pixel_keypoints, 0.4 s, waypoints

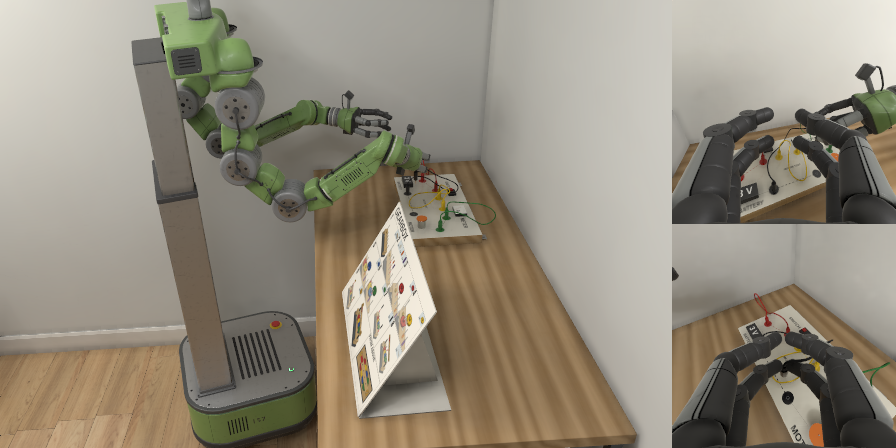R 242 -183 1808, 43 6 90, 88 23 -43, 3, tips 18 -9 146, 18 9 146, -18 9 147, -18 -10 147. L 153 -305 1869, 95 20 -24, -31 50 -81, 23, tips 18 19 146, 18 -20 147, -18 -19 147, -18 19 146. Base. Camera 980, -5 -86 -51

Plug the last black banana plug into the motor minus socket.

R564419508577426505581428507t500500500i500500500m500497499r500502498 L511343500546356498550347502t500500500i500500500m500500500r500499500 B500500500
